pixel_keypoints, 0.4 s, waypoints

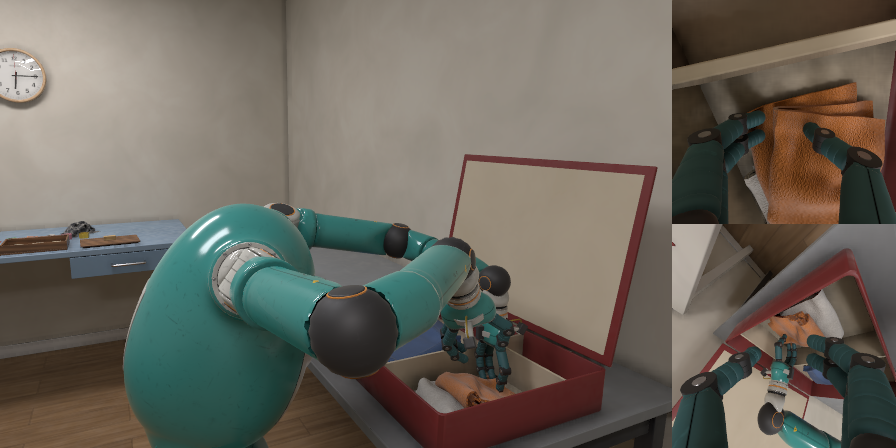R 264 227 904, 37 73 58, -93 23 29, 50, tips 0 -34 145, 12 33 147, -12 33 146. L 368 363 1158, 3 99 11, 16 10 -98, 42, tips 0 30 146, 12 -29 147, -12 -29 147. Base. Camera 608, 0 -98 -18

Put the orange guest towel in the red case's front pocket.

R629622500661679501625688499t500500501i500500500m500500501 L656658499663741498648723503t500500500i500500500m500500500 B500500500
